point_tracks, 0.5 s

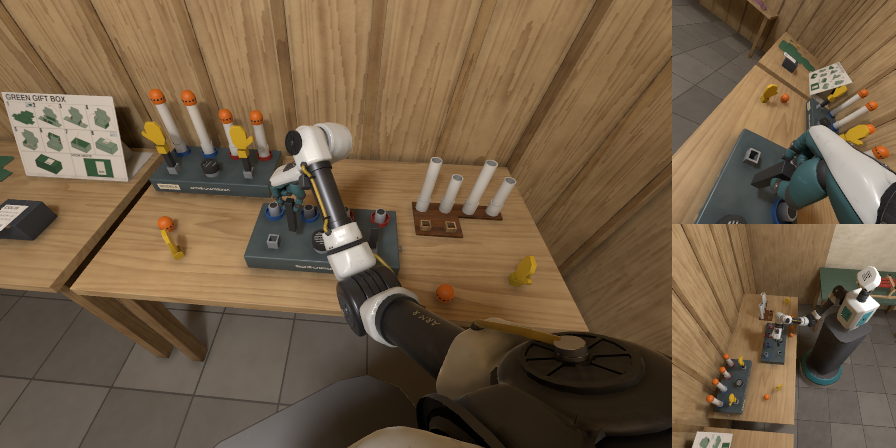R -119 -47 728, -2 66 75, -96 -21 16, 7, tips 16 30 124, 17 58 125, 6 45 63, -10 43 56, -22 42 51. Base. Head -25 48. Camera 721, 0 -66 -75
0: (282.8, 166.8, 0.638)
1: (293.3, 205.8, 0.726)
2: (283.4, 203.7, 0.730)
3: (0.016, 0.030, 0.124)
4: (0.017, 0.058, 0.125)
5: (0.006, 0.045, 0.063)
6: (-0.010, 0.043, 0.056)
7: (-0.022, 0.042, 0.051)
base: (0.000, 0.000, 0.000)
head: (-0.435, 0.839)

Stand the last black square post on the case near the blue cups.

0: (258.5, 172.2, 0.636)
1: (270.7, 209.9, 0.726)
2: (263.0, 209.1, 0.727)
3: (0.020, 0.058, 0.113)
4: (0.020, 0.032, 0.112)
6: (-0.011, 0.044, 0.055)
7: (-0.021, 0.042, 0.051)
